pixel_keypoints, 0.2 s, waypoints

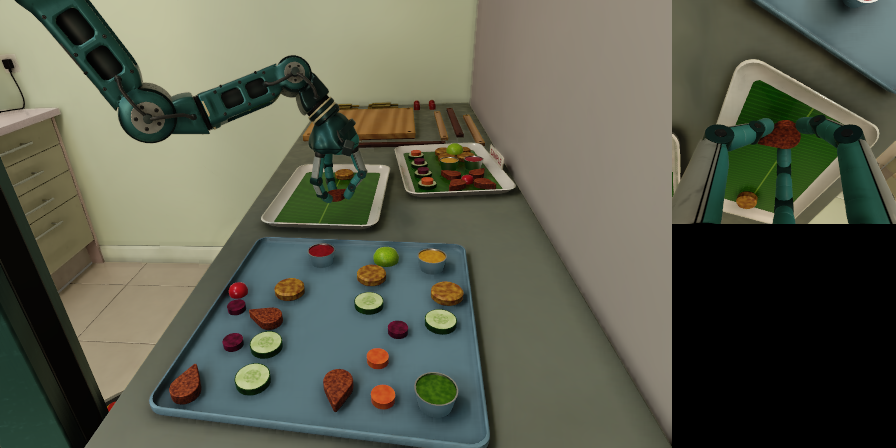R 1 -66 923, 6 89 45, -98 -5 22, 32, tips 0 -23 152, 22 12 152, -22 13 152. Base. Camera 427, -6 -89 -46

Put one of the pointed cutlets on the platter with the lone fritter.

R510364539521446540505445535t500504499i495497498m506496498 B500500500
